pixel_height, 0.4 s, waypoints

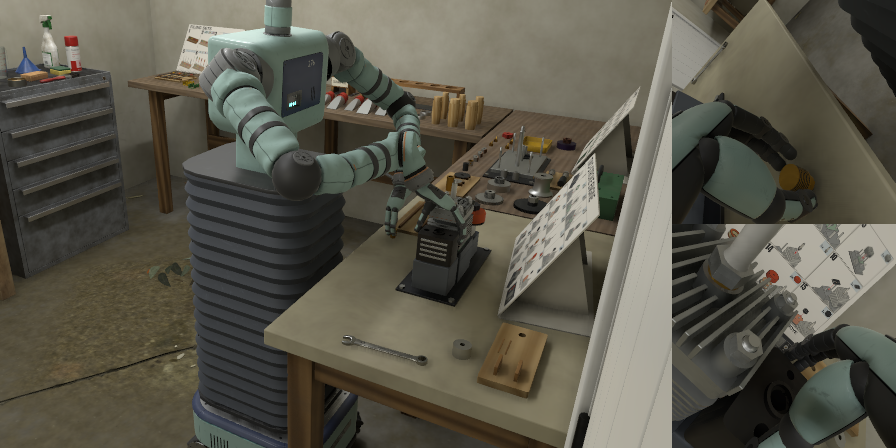R 245 555 1212, 0 100 -2, 89 0 -45, 81, tips 13 -11 103, 18 89 104, 3 90 105. L 171 667 1478, 0 100 0, 30 0 95, 29, tips 13 -19 104, 18 -60 105, 3 -60 105. Base. Camera 694, 1 41 91, 100 -3 0

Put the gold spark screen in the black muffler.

R438232139500500500499t500499500i500500500m500500500 L391228026500501500492t500496500i500504500m500505500 B500500500
